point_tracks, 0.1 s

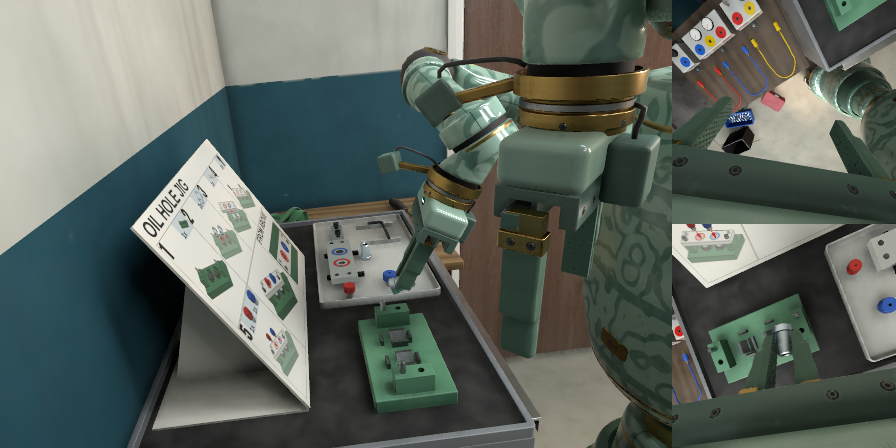R 96 69 634, -36 85 40, 9 -39 92, 18. L 153 48 330, 8 92 39, 65 -34 68, 110. Base. Camera 1388, -9 -92 -39
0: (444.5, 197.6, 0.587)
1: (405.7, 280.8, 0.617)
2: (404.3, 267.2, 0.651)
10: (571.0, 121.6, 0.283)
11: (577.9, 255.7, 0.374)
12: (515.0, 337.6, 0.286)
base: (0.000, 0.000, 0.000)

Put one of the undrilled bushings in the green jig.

0: (460.0, 219.7, 0.566)
1: (408.0, 299.9, 0.592)
2: (404.9, 287.6, 0.620)
10: (570.7, 121.6, 0.283)
11: (577.6, 255.5, 0.374)
12: (514.6, 337.3, 0.286)
